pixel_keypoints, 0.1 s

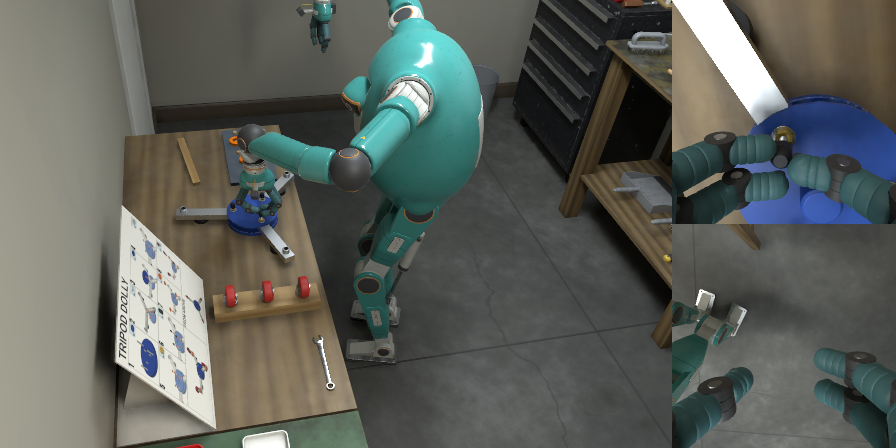R -51 -598 2163, -5 75 66, -35 -63 69, 40, tips 0 -29 145, 12 28 146, -12 28 146. L -201 -29 1736, 1 76 65, -100 -1 3, 2, tips 0 11 129, 12 -13 131, -12 -4 130. Base. Camera 1187, 5 -75 -66

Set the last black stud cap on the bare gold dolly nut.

R485178500486235502481226498t500500500i500500500m500501500 L420429501421483501427483501t500498499i500503498m500500501
